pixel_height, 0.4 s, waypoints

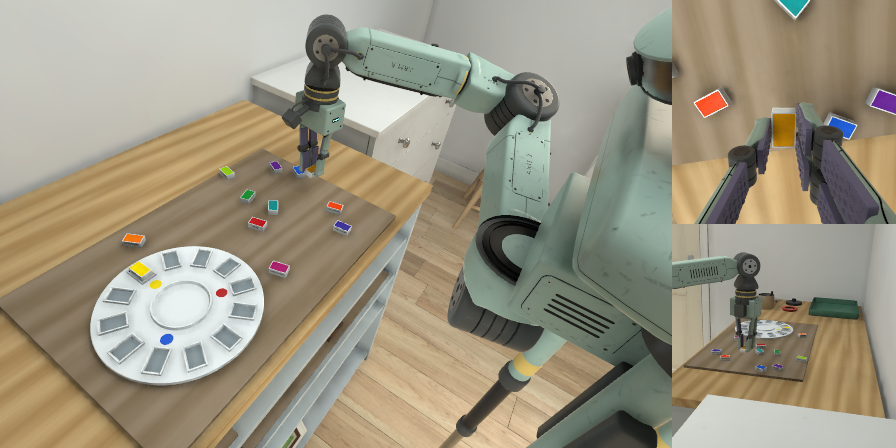R 9 461 684, 0 100 0, -73 0 69, 20. Base. Camera 543, 8 67 74, 99 -12 0

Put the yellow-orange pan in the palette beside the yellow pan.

R279175090500562500493
